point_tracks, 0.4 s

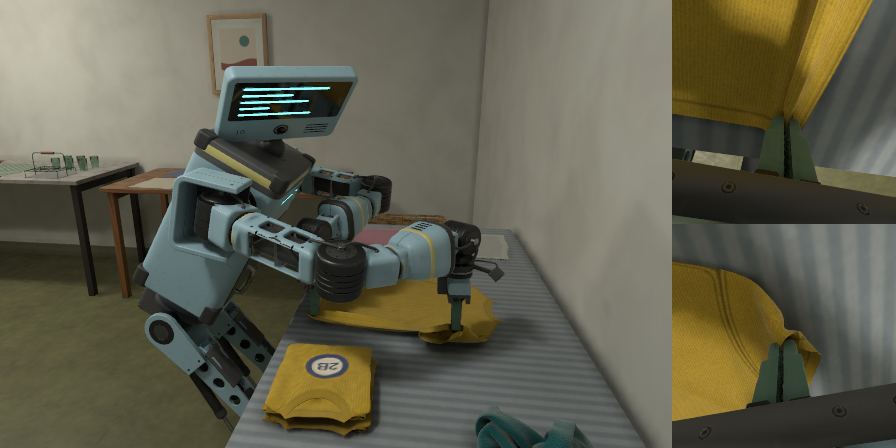R 278 232 1111, 2 97 24, -15 24 -96, 2. L -55 224 1256, 0 98 22, -16 22 -96, 4. Base. Camera 1388, -1 -96 -29
0: (456.9, 274.0, 1.083)
1: (454.3, 320.7, 1.122)
2: (455.1, 324.9, 1.101)
10: (313.5, 264.5, 1.229)
11: (313.2, 310.0, 1.244)
12: (314.9, 306.5, 1.267)
base: (0.000, 0.000, 0.000)

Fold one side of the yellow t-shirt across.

0: (452.5, 255.6, 1.108)
1: (454.0, 303.7, 1.137)
2: (454.7, 306.6, 1.118)
10: (315.1, 258.4, 1.248)
11: (313.8, 304.3, 1.251)
12: (315.4, 302.2, 1.271)
